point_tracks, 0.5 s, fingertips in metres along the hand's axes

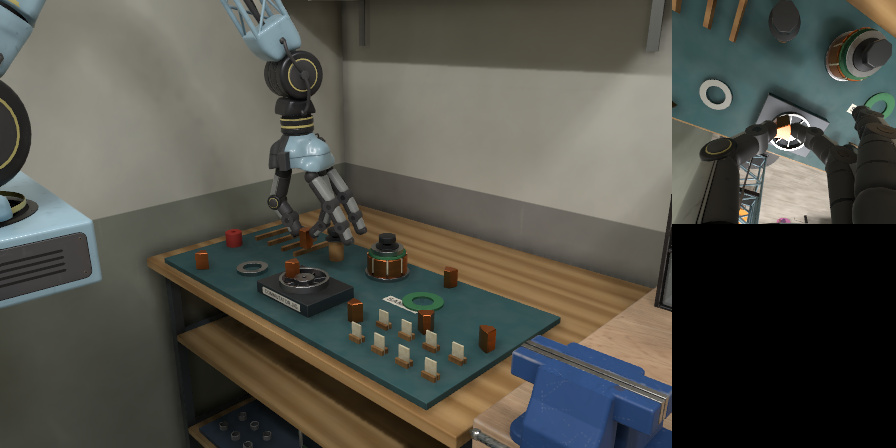R -57 4 1140, 6 95 30, 91 7 -42, 15, tips 0 -21 176, 30 98 176, 0 17 178, -30 98 176. Camera 497, -3 -95 -32
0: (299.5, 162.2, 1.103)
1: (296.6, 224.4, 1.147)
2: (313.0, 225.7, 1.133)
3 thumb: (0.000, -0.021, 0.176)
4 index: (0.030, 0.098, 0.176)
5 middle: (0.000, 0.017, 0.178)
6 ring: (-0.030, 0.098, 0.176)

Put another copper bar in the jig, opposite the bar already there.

0: (308.0, 177.0, 1.036)
1: (309.0, 242.7, 1.077)
2: (316.5, 244.9, 1.062)
3 thumb: (0.000, -0.011, 0.172)
5 middle: (0.000, 0.002, 0.172)
